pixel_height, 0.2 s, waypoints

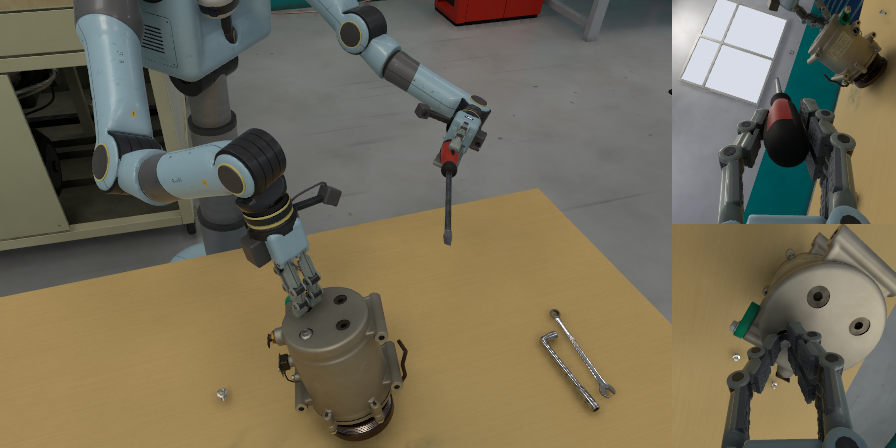R -41 602 525, 25 96 -11, 62 -25 -75, 7. L 217 571 853, -36 -14 -92, -27 96 -4, 30. Camera 824, 1 65 76, 100 -1 0

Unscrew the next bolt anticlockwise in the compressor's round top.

R302300223484439506499 L449155254500500500471
